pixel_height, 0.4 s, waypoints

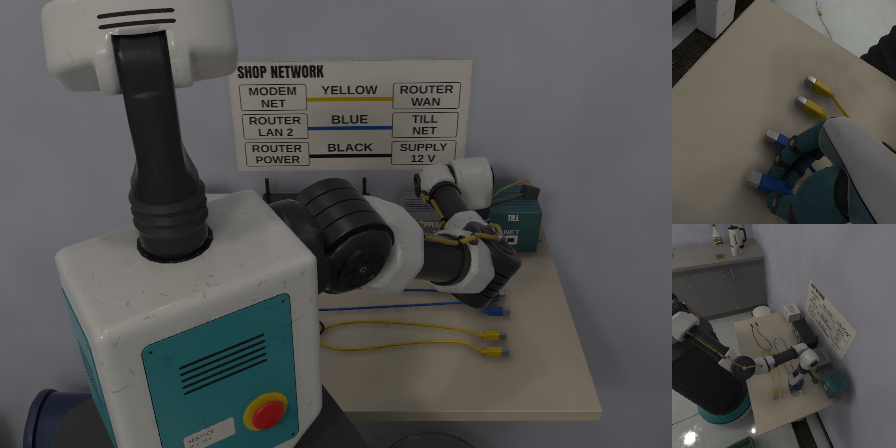R 261 978 1129, 16 96 23, -6 24 -97, 7, tips 14 36 124, 24 59 125, 6 58 124, -10 41 58, -21 39 53. Base. Camera 994, -1 59 81, 100 2 0

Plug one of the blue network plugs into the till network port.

R487286025500500500493t503524490i497488495m499490496r499501499l500501499 B500500500
